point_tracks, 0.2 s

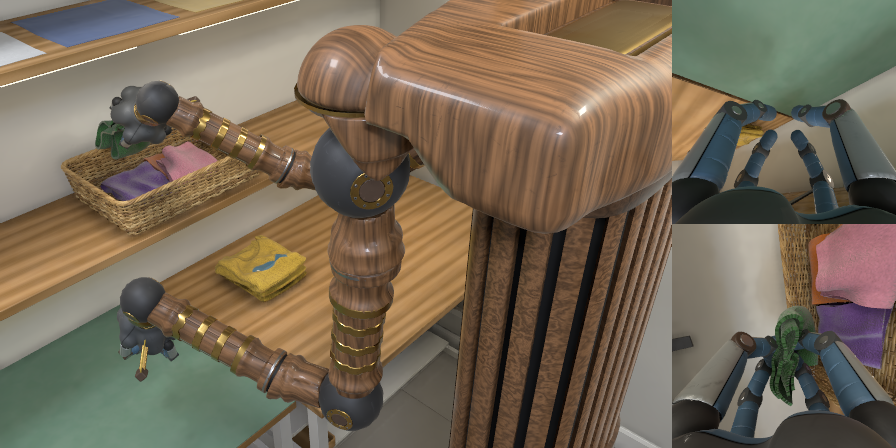R -467 -233 1502, -44 0 90, -41 89 -20, 12, tips 0 -15 178, 18 2 178, 0 17 177, -10 -7 175. L -403 250 1434, -19 40 90, -71 58 -40, 37, tips 0 29 179, 28 0 179, 0 -28 179, -29 0 179. Base. Camera 1196, -3 -83 -55
0: (142.3, 114.6, 1.394)
1: (136.5, 116.6, 1.505)
2: (130.0, 128.5, 1.499)
3: (0.000, -0.015, 0.178)
4: (0.018, 0.002, 0.178)
5: (0.000, 0.017, 0.177)
6: (-0.010, -0.007, 0.175)
10: (148.9, 322.0, 1.326)
11: (142.0, 344.7, 1.422)
12: (163.3, 327.7, 1.445)
13: (0.000, 0.029, 0.179)
14: (0.028, 0.000, 0.179)
15: (0.000, -0.028, 0.179)
16: (-0.029, 0.000, 0.179)
base: (0.000, 0.000, 0.000)

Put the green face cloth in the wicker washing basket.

0: (137.9, 118.9, 1.410)
1: (132.1, 123.0, 1.520)
2: (128.0, 130.3, 1.516)
3: (0.000, 0.015, 0.156)
4: (-0.023, 0.000, 0.146)
5: (0.000, -0.023, 0.146)
6: (0.025, 0.000, 0.147)
